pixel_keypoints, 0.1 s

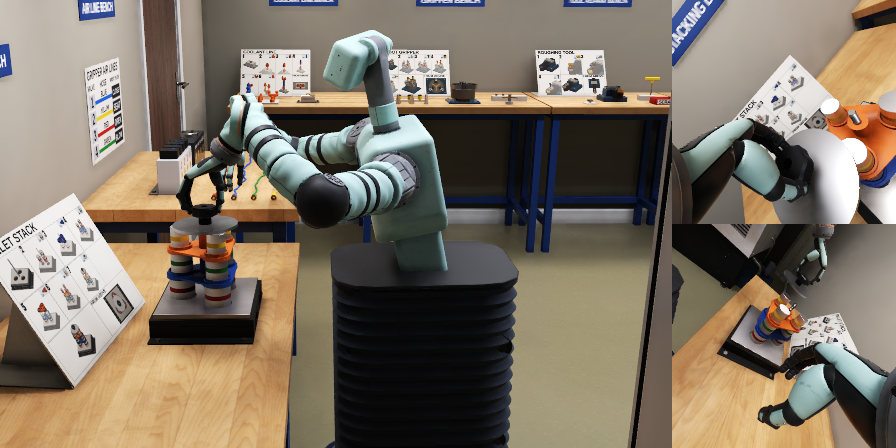R -257 -100 1983, 0 96 28, -33 27 -90, 49, tips 13 8 105, 18 70 105, 4 70 105. L -267 -33 1588, 1 96 28, 100 1 -6, 42, tips 12 -11 105, 18 -66 105, 3 -66 105. Base. Camera 707, 0 -96 -28

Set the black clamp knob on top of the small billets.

R396369500404434502391444498t500500500i500499500m500500500 L363370528378454530355455525t501479496i500514498m500508498 B500500500
